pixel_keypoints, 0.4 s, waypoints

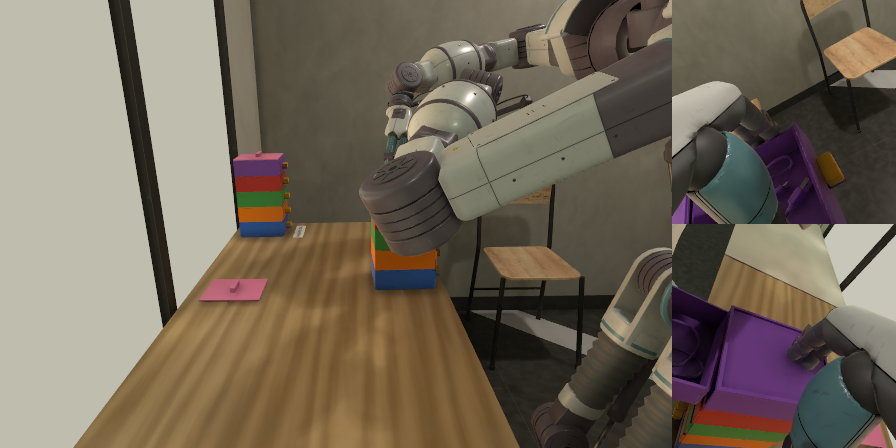R 172 -140 1163, 3 96 29, -34 28 -90, 119, tips 21 -19 149, 30 135 151, 6 135 152. L 352 -106 1101, 14 95 29, -3 30 -95, 117, tips 21 17 151, 29 -123 156, 6 -117 155. Base. Camera 509, -3 -95 -31

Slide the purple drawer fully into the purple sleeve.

R565352499569414500558429501t500500500m500499501 L637361495645442502633427489t500483504i500508502m500507500 B500500500
